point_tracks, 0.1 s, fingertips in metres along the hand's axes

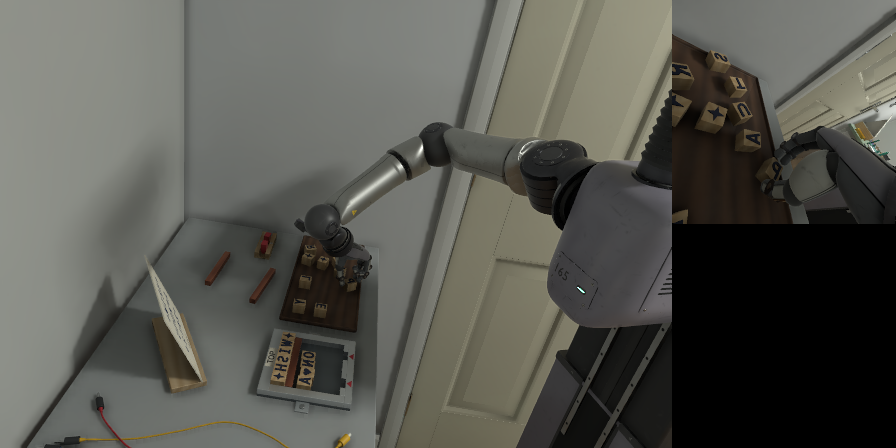R 31 121 1177, -9 86 50, 84 -21 51, 29, tips 12 19 105, 20 60 105, 6 60 105, -8 34 56. Base. Camera 1495, 14 -87 -48
0: (355.2, 231.7, 1.117)
1: (339.9, 280.5, 1.165)
2: (358.0, 274.8, 1.189)
3 thumb: (0.012, 0.019, 0.105)
4 index: (0.020, 0.060, 0.105)
5 middle: (0.006, 0.060, 0.105)
6 ring: (-0.008, 0.034, 0.056)
base: (0.000, 0.000, 0.000)

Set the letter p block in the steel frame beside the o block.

0: (355.3, 233.3, 1.119)
1: (340.0, 282.0, 1.167)
2: (358.0, 276.3, 1.192)
3 thumb: (0.012, 0.018, 0.105)
6 ring: (-0.008, 0.034, 0.055)
